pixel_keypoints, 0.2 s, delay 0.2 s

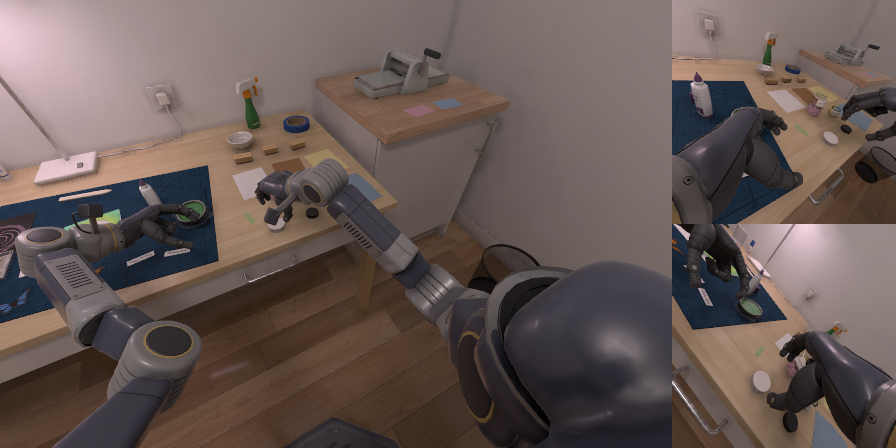R -152 -40 681, -18 47 86, -74 -64 20, 61, tips 15 9 124, 24 85 125, 6 85 125, -10 40 66, -21 39 60. L -347 14 645, 77 29 57, 19 75 -63, 72, tips 15 -3 125, 24 -90 125, 6 -90 125, -10 -40 66, -21 -39 59. Camera 566, 0 -69 -72

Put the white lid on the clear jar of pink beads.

R437434530450493524427461526t500499500i500500500m500500500r500500500l500500500 L296486540351527526359485512t500500500i500500500m501500500r500500500l500500500
